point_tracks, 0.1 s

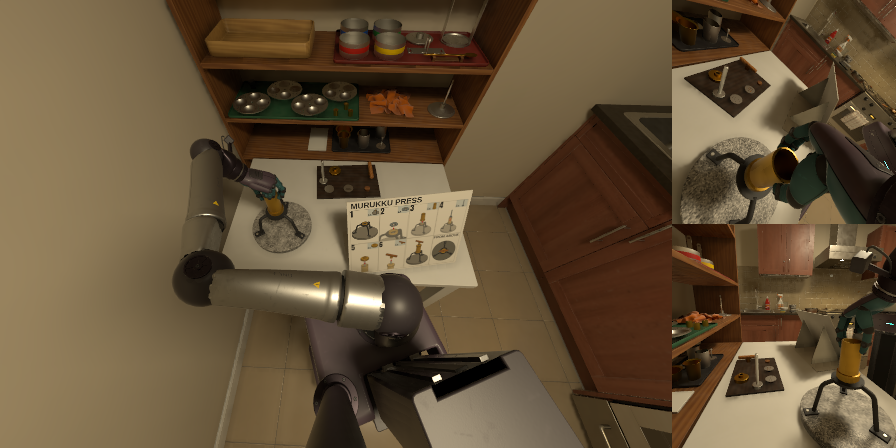R -228 -100 779, -1 52 86, 99 -9 6, 41, tips 8 18 124, 25 74 125, 7 75 126, -10 42 56, -22 42 51. Base. Camera 835, 0 -52 -85
0: (259.8, 169.3, 0.676)
1: (260.6, 194.9, 0.777)
2: (278.4, 193.4, 0.781)
3: (0.008, 0.018, 0.124)
4: (0.025, 0.074, 0.125)
5: (0.007, 0.075, 0.126)
6: (-0.010, 0.042, 0.056)
7: (-0.022, 0.042, 0.051)
base: (0.000, 0.000, 0.000)

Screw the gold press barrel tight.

0: (259.5, 169.2, 0.676)
1: (262.5, 194.8, 0.777)
2: (276.3, 193.7, 0.780)
3: (0.009, 0.021, 0.124)
4: (0.025, 0.073, 0.125)
5: (0.007, 0.074, 0.126)
6: (-0.011, 0.043, 0.056)
